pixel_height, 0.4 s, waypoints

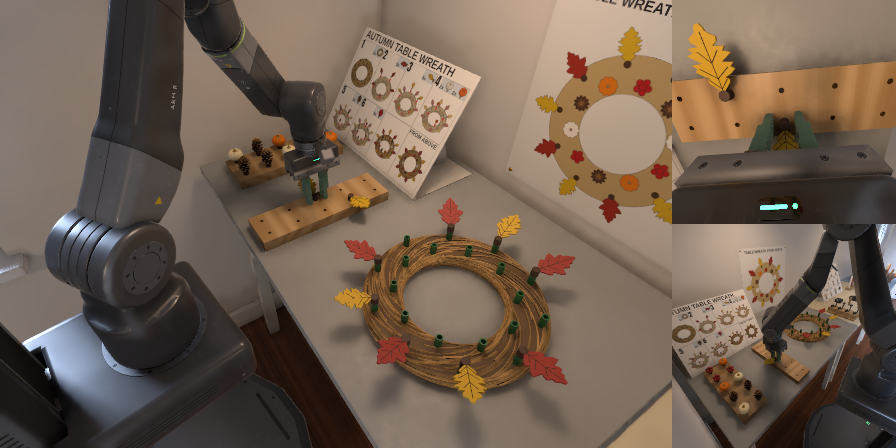R -64 577 729, 3 100 -6, -86 0 -52, 28. Base. Camera 618, -2 67 74, 100 3 0

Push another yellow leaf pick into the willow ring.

R315195041500500500482 B500500500
